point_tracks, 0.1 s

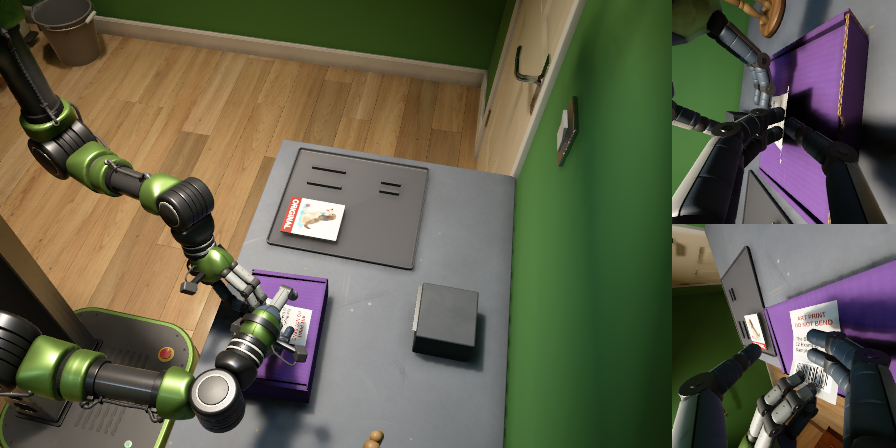R -88 161 1042, 29 -14 95, -27 94 22, 48, tips 0 -33 145, 12 32 146, -12 32 147. L -151 158 1074, 67 73 13, -59 41 70, 0, tips 0 7 145, 12 -7 146, -12 -7 147. Base. Camera 1062, 0 -60 -80
0: (258.2, 333.9, 0.928)
1: (290.9, 295.3, 1.034)
2: (281.5, 329.3, 1.049)
3: (0.000, -0.033, 0.145)
4: (0.012, 0.032, 0.146)
5: (-0.012, 0.032, 0.147)
10: (208.5, 261.5, 1.059)
11: (250.9, 309.9, 1.081)
12: (256.2, 306.5, 1.068)
13: (0.000, 0.007, 0.145)
14: (0.012, -0.007, 0.146)
15: (-0.012, -0.007, 0.147)
base: (0.000, 0.000, 0.000)

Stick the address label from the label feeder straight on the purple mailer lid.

0: (259.5, 331.8, 0.946)
1: (291.7, 293.9, 1.052)
2: (282.4, 327.5, 1.067)
3: (0.000, -0.034, 0.146)
10: (212.9, 262.8, 1.060)
11: (250.6, 313.0, 1.091)
12: (257.1, 310.2, 1.078)
13: (0.000, 0.003, 0.144)
14: (0.012, -0.003, 0.145)
15: (-0.012, -0.003, 0.145)
